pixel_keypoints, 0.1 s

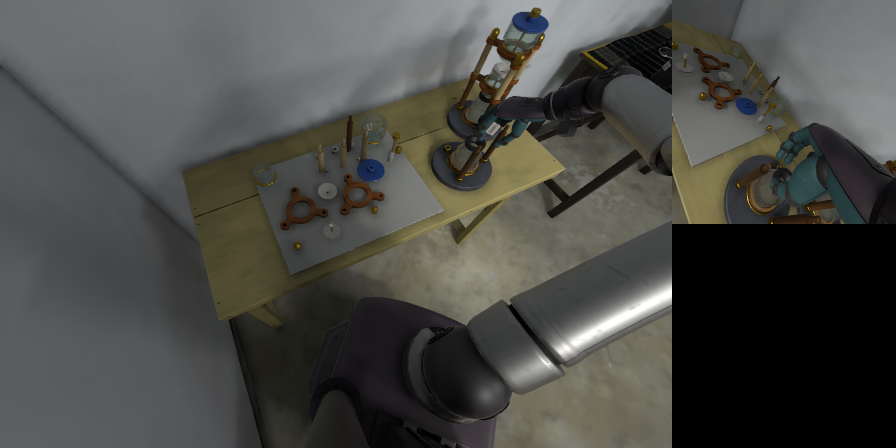R 402 -222 723, -8 40 91, -81 -56 18, 27, tips 15 26 124, 23 67 125, 6 67 125, -10 40 66, -21 39 60. Camera 749, 0 -45 -89

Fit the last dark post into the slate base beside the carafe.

R661306508640367508626357506t500500500i500500500m500500500r500500499l501500499
